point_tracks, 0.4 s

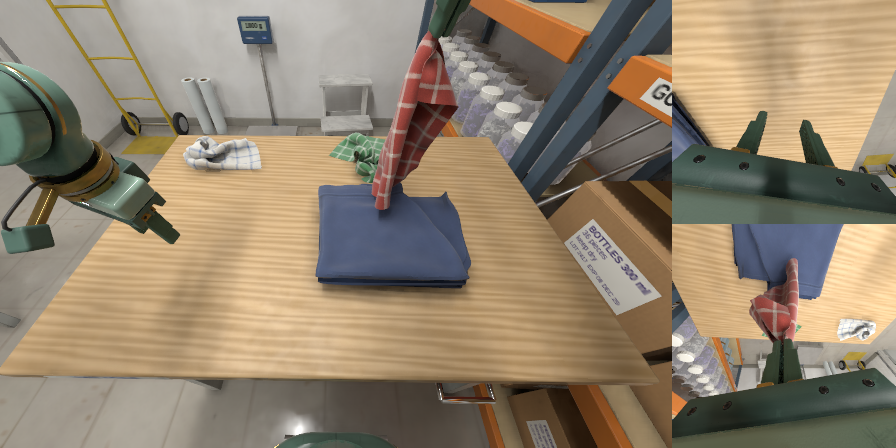R 136 -256 319, -12 36 93, -94 26 -22, 3. L -286 10 396, 0 50 86, -94 -29 17, 47. Base. Head 0 50. Camera 1251, 0 -64 -77
0: (515.8, -136.4, 0.208)
1: (449.2, 21.5, 0.322)
2: (434.3, 23.0, 0.317)
10: (90.4, 179.4, 0.292)
11: (137.6, 223.0, 0.402)
12: (171.9, 235.3, 0.390)
base: (0.000, 0.000, 0.000)
head: (0.001, 0.872)

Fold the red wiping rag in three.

0: (515.8, -136.6, 0.208)
1: (450.0, 21.3, 0.322)
2: (433.5, 23.0, 0.317)
